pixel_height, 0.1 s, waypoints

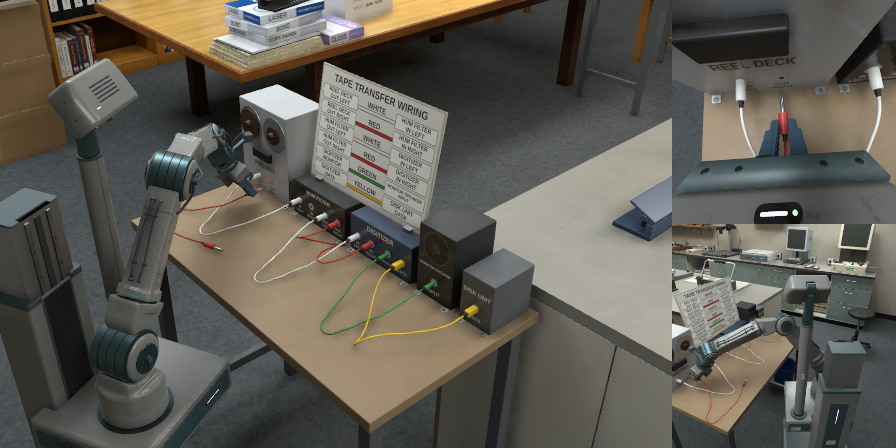R -249 1037 1855, 39 86 32, 64 0 -77, 13. Base. Camera 1086, 0 53 85, 100 1 0

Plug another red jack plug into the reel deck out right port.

R250190049500500500487 B500500500
